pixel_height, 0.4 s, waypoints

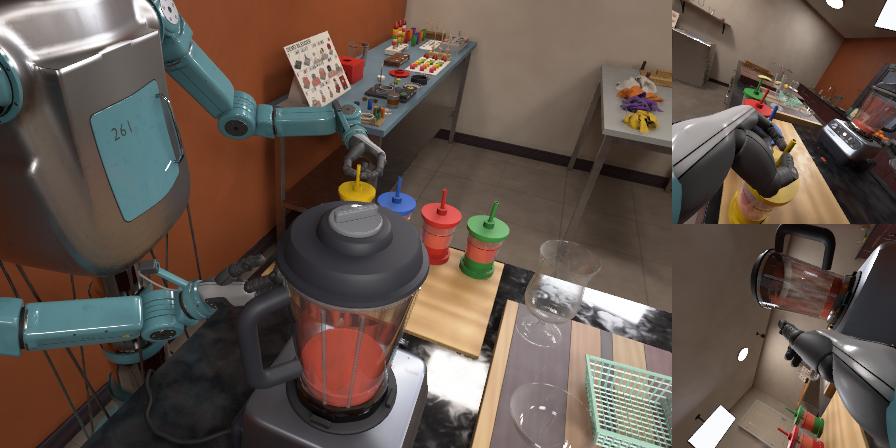R -78 442 589, 58 -51 64, 70 -8 -71, 0, tips 65 95 80, 23 80 105, 5 84 111. L 76 496 920, -37 36 -86, -92 0 40, 0, tips 18 -34 106, 19 -54 108, 7 -44 65. Base. Camera 651, 3 56 83, 100 -5 0

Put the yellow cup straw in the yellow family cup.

R272243210500499499500t499500500i500500500m500501500 L357178155501500500511t499509500i499489500m500500503 B500500500
